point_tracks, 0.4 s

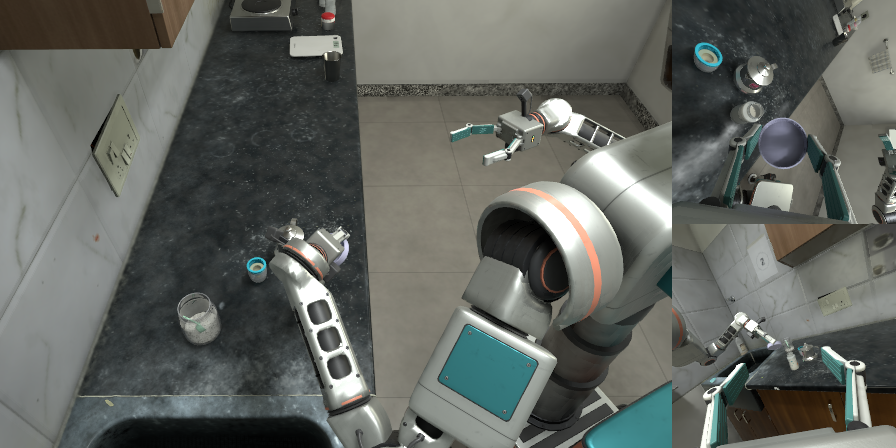R 324 -185 1161, -90 34 -28, -43 -55 72, 118. L -14 54 1046, 18 -7 98, 68 -72 -17, 75. Camera 986, -1 -68 -73
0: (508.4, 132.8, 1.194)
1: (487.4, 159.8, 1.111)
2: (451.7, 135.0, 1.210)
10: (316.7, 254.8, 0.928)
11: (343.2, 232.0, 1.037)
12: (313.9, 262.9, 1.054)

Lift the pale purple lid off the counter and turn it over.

0: (489.9, 160.2, 1.208)
1: (466.6, 184.6, 1.121)
2: (434.5, 156.2, 1.218)
10: (353.4, 233.6, 0.987)
11: (379.6, 203.4, 1.076)
12: (362.1, 233.7, 1.111)
